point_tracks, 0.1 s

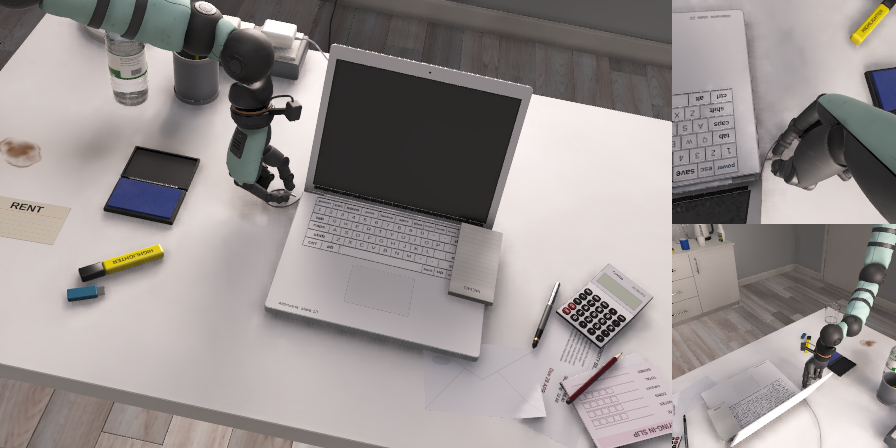R -83 -54 1214, 50 42 76, -63 78 -1, 0, tips 15 37 124, 21 55 125, 5 45 65, -12 42 58, -28 40 53. Base. Camera 1628, 11 -66 -74
0: (238.1, 152.3, 1.123)
1: (287.1, 184.1, 1.214)
2: (279.2, 193.8, 1.214)
3: (0.015, 0.037, 0.124)
4: (0.021, 0.055, 0.125)
5: (0.005, 0.045, 0.065)
6: (-0.012, 0.042, 0.058)
7: (-0.028, 0.040, 0.053)
base: (0.000, 0.000, 0.000)

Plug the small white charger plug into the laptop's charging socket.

0: (238.6, 153.8, 1.123)
1: (287.6, 185.2, 1.214)
2: (279.7, 195.0, 1.214)
3: (0.017, 0.043, 0.122)
4: (0.021, 0.050, 0.123)
5: (0.005, 0.045, 0.064)
